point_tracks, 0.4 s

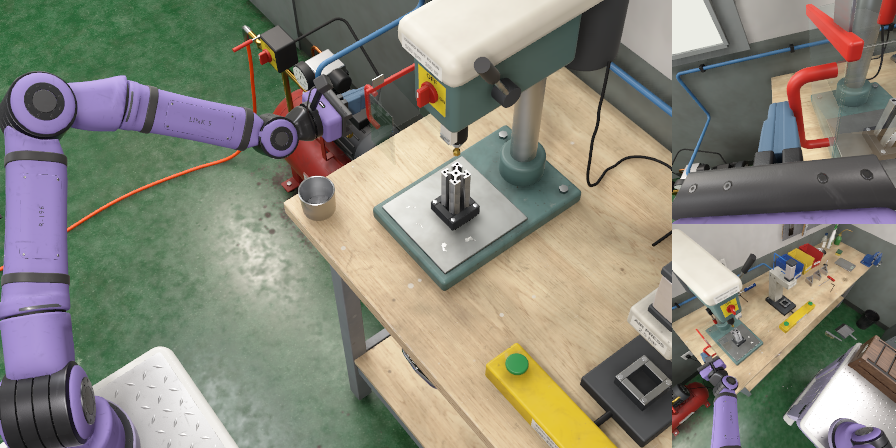R 49 -235 1804, 86 -40 32, 51 67 -53, 0. Camera 2462, -9 -58 -81
0: (305.3, 121.1, 1.766)
1: (358.2, 94.0, 1.809)
2: (363.9, 100.5, 1.799)

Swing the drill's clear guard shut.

0: (312.1, 160.1, 1.713)
1: (363.3, 128.2, 1.761)
2: (370.0, 134.8, 1.750)
